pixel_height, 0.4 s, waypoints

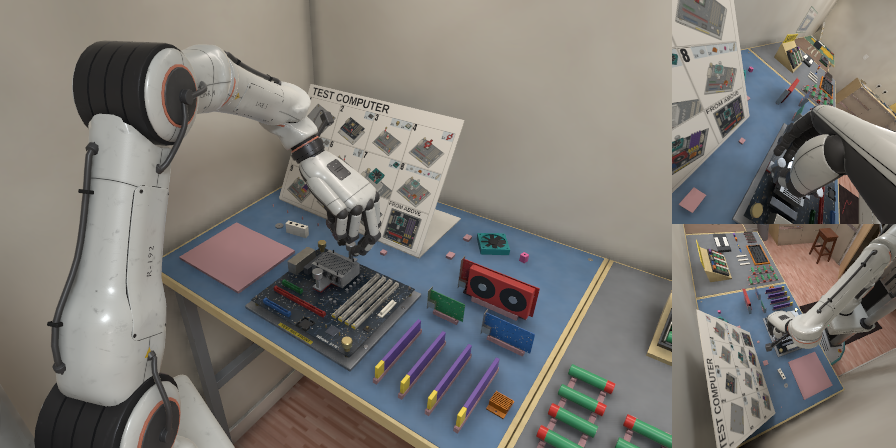R 8 590 815, -2 100 0, 82 2 -58, 18, tips 22 47 176, 34 86 178, 9 86 178, -14 60 84, -31 59 76. Base. Camera 667, -2 56 83, 100 4 0

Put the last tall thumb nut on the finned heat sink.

R350240078501410498499t500500500i500500500m500501500r500499502l501499501 B500500500
